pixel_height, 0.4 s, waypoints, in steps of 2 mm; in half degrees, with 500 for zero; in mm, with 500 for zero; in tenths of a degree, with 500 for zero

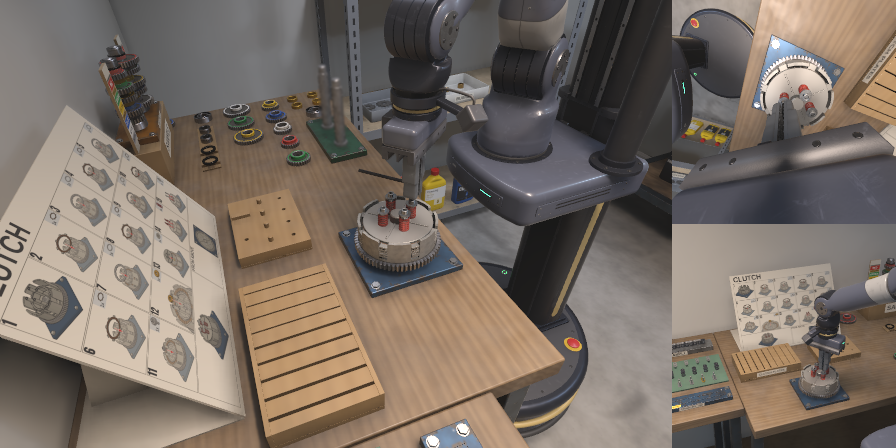R 88 341 498, 0 100 0, -55 0 -84, 4. Base. Camera 1344, -5 63 78, 100 8 0

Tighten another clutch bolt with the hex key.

R412188501500496500496 B500500500
